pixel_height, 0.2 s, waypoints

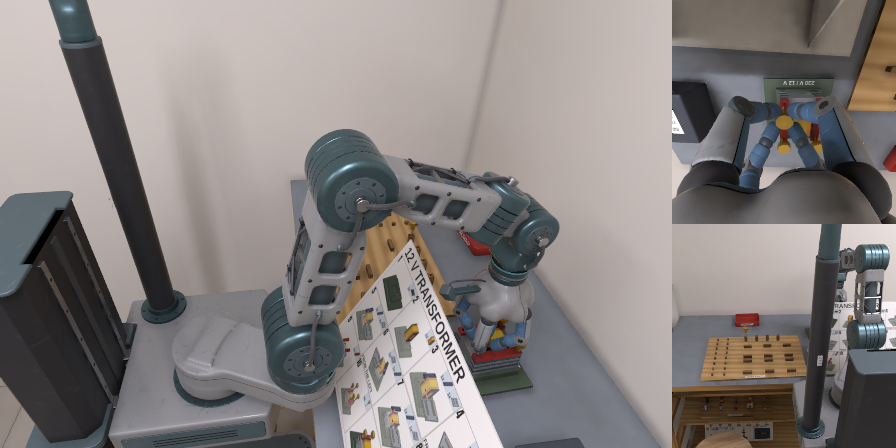R 282 638 515, 0 100 1, 56 -1 83, 20, tips 0 -19 157, 19 0 157, 0 20 157, -20 0 157. Base. Camera 764, 1 60 80, 100 -2 0

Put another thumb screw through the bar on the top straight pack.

R483339120499502500486t500505498i493500496m499492497r507500496 B500500500
